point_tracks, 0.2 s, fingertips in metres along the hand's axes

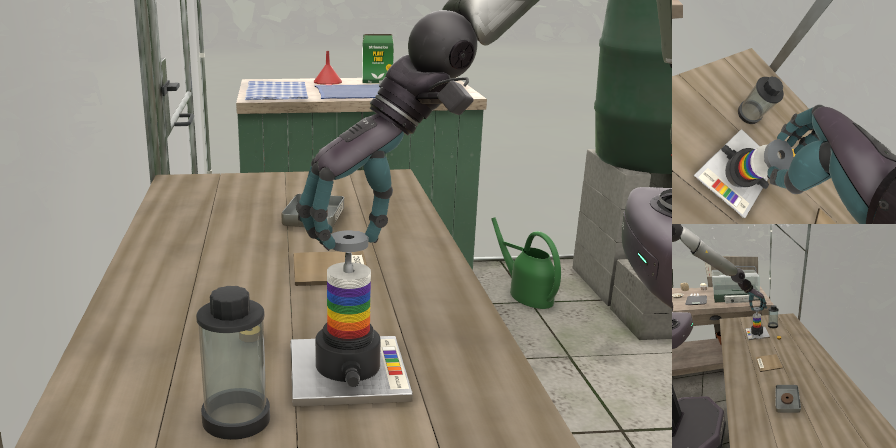R 15 11 874, 0 94 35, -96 10 -26, 38, tips 16 20 124, 22 72 125, 4 74 126, -12 66 122, -28 90 109. Base. Camera 499, 0 -94 -35
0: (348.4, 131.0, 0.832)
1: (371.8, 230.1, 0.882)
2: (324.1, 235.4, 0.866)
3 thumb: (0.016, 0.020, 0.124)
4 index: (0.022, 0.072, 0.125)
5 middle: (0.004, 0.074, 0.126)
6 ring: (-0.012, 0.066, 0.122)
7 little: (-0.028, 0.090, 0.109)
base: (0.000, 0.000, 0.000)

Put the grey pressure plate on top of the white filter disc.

0: (348.8, 149.5, 0.839)
1: (366.0, 247.4, 0.887)
2: (330.9, 251.5, 0.876)
3 thumb: (0.016, 0.034, 0.122)
4 index: (0.021, 0.063, 0.124)
5 middle: (0.004, 0.068, 0.124)
7 little: (-0.028, 0.091, 0.109)
